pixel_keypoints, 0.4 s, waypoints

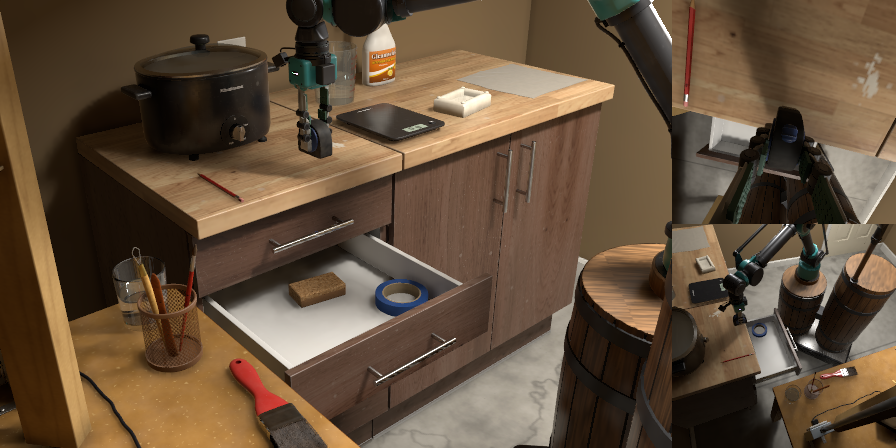R -41 -170 1423, 2 90 45, 75 -31 59, 31. Camera 1441, -2 -89 -45

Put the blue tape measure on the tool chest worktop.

R482275555479361560487358546
